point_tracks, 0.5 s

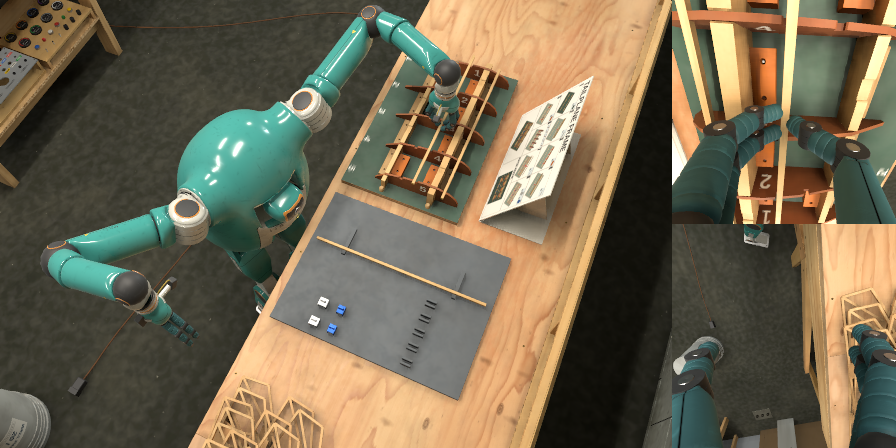R -409 243 1527, 11 46 88, 84 43 -33, 126, tips 0 -75 146, 12 74 147, -12 74 147. L 322 -307 1906, 8 44 89, -90 -35 26, 2, tips 0 11 144, 12 -8 146, -12 -9 146. Base. Camera 1681, -6 -45 -89
0: (149.7, 305.7, 1.421)
1: (145.7, 308.2, 1.551)
2: (190.6, 337.3, 1.503)
3: (0.000, -0.075, 0.146)
4: (0.012, 0.074, 0.147)
5: (-0.012, 0.074, 0.147)
10: (443.4, 98.1, 1.799)
11: (437.1, 121.4, 1.909)
12: (444.0, 123.7, 1.903)
13: (0.000, 0.011, 0.144)
14: (0.012, -0.008, 0.146)
15: (-0.012, -0.009, 0.146)
base: (0.000, 0.000, 0.000)

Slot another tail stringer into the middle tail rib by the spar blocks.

0: (149.8, 305.7, 1.421)
1: (145.7, 308.3, 1.551)
2: (190.6, 337.4, 1.503)
10: (443.9, 100.3, 1.807)
11: (438.0, 123.8, 1.916)
12: (444.2, 125.8, 1.911)
13: (0.000, -0.006, 0.136)
14: (0.012, 0.005, 0.140)
15: (-0.012, 0.005, 0.140)
